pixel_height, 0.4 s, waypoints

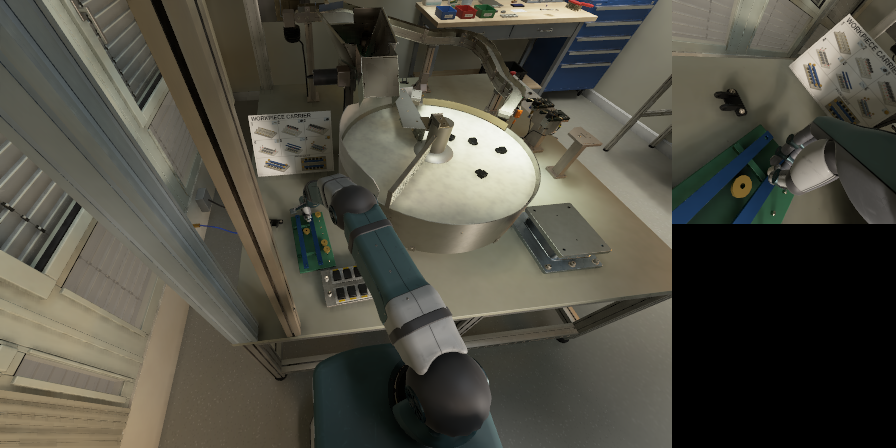R -114 858 711, 5 99 -13, -37 14 92, 4, tips 15 36 125, 25 55 126, 7 56 125. Base. Camera 919, 0 79 62, 100 0 0

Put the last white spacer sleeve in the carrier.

R340230085506518501496t501513496i498494498m500494497 B500500500
